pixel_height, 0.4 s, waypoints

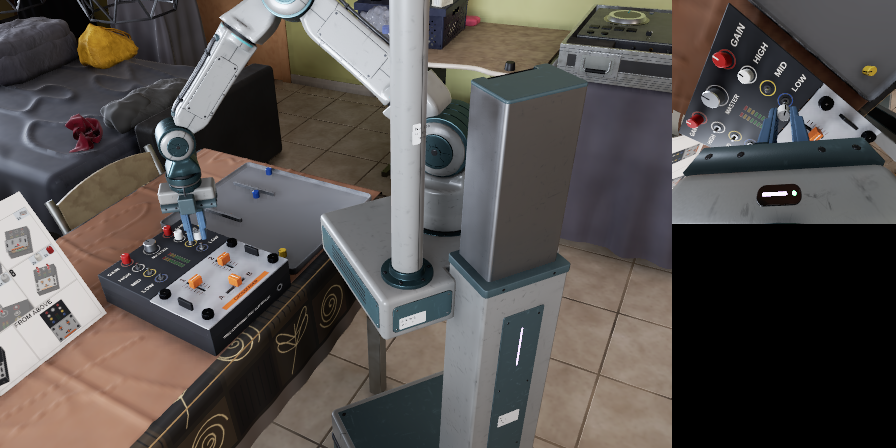R -340 720 1061, 0 100 1, 99 0 14, 16. Base. Camera 842, -3 56 83, 100 6 0

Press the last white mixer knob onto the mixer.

R159242124501415500484 B500500500
